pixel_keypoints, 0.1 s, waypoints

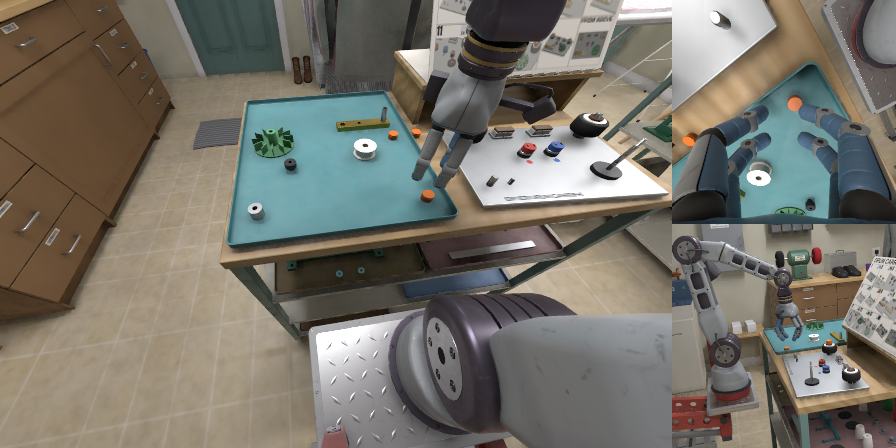R 165 -97 381, -2 54 84, -45 75 -49, 33, tips 18 -24 147, 18 24 146, -18 24 146, -18 -24 146. Base. Camera 317, 0 -58 -81

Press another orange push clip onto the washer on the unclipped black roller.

R624315501593410494589437495t500500499i500501500m500499500r500500500 B500500500
